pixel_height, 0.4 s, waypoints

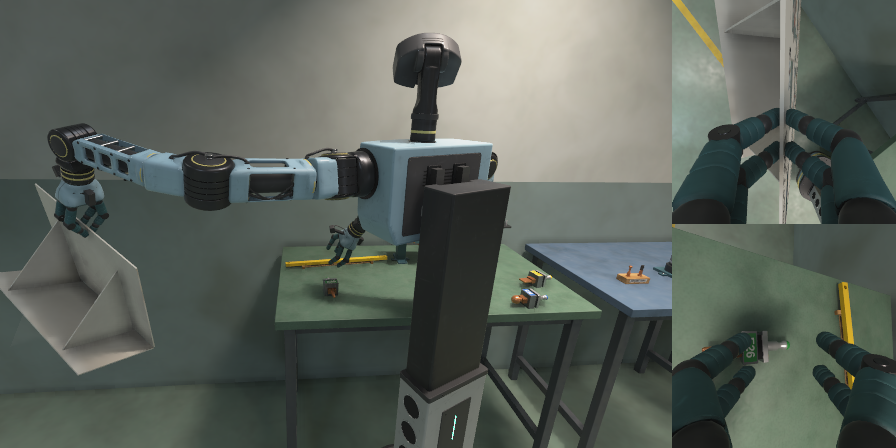R 7 541 1261, -51 81 28, -13 -40 91, 58, tips 18 -37 131, 19 37 131, -19 37 131, -19 -37 131. L -591 289 809, -27 93 26, 52 -8 85, 0, tips 18 7 129, 19 -6 131, -19 -6 130, -19 7 130. Base. Camera 697, 1 31 95, 100 -3 0

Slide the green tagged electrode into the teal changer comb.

R339268100456497488501t500500500i500501500m500501500r500499500 L083226409500500500500t500485492i500526483m499524485r500469477 B500500500
